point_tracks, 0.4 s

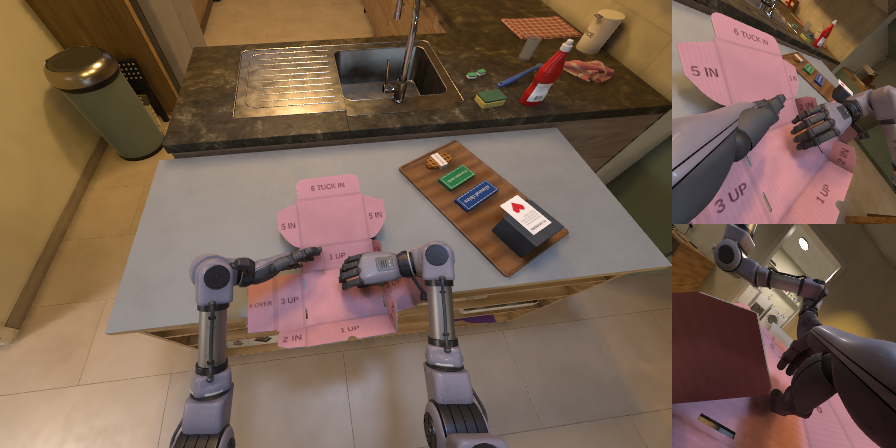R 47 159 709, -51 43 75, -86 -15 -49, 31, tips 16 26 121, 23 72 125, 5 72 125, -13 72 122, -33 73 109. L -66 146 651, 79 60 11, -34 58 -74, 30, tips 56 -104 74, 30 -144 97, 5 -153 102, -20 -144 98, -44 -122 86. Base. Head 0 58. Camera 1550, 0 -53 -85
0: (381.7, 269.9, 0.619)
1: (360.5, 284.0, 0.722)
2: (344.6, 283.2, 0.697)
3: (0.016, 0.026, 0.121)
4: (0.023, 0.072, 0.125)
5: (0.005, 0.072, 0.125)
6: (-0.013, 0.072, 0.122)
7: (-0.033, 0.073, 0.109)
10: (266.9, 254.3, 0.638)
11: (303.3, 291.3, 0.632)
12: (311.9, 275.8, 0.669)
13: (0.056, -0.104, 0.074)
14: (0.030, -0.144, 0.097)
15: (0.005, -0.153, 0.102)
16: (-0.020, -0.144, 0.098)
17: (-0.044, -0.122, 0.086)
base: (0.000, 0.000, 0.000)
head: (0.000, 1.013)

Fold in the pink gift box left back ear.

0: (381.8, 272.1, 0.625)
1: (364.2, 286.2, 0.733)
2: (341.3, 285.0, 0.696)
3: (0.015, 0.004, 0.123)
4: (0.023, 0.071, 0.125)
10: (251.9, 260.0, 0.624)
11: (286.0, 300.5, 0.623)
12: (297.6, 283.7, 0.654)
14: (0.031, -0.143, 0.097)
16: (-0.020, -0.145, 0.097)
17: (-0.044, -0.122, 0.085)
